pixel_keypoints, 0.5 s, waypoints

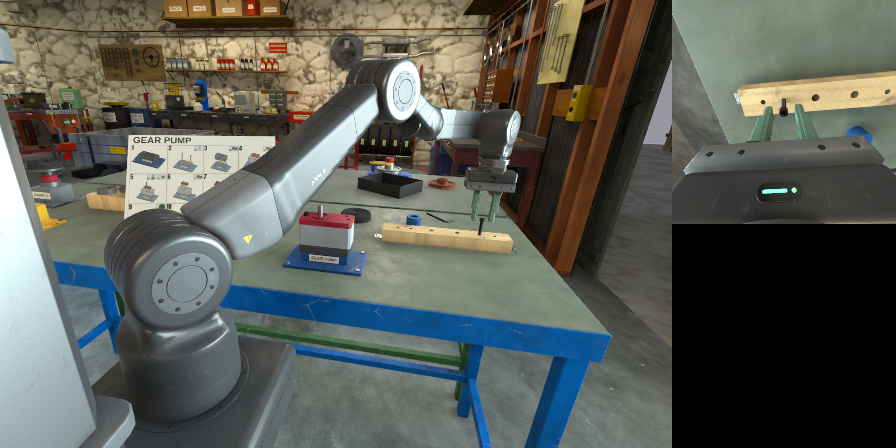R 380 -20 867, -3 93 36, -98 -9 18, 31. Base. Camera 367, 2 -93 -36

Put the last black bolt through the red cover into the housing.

R653420500649488504640487497 B500500500
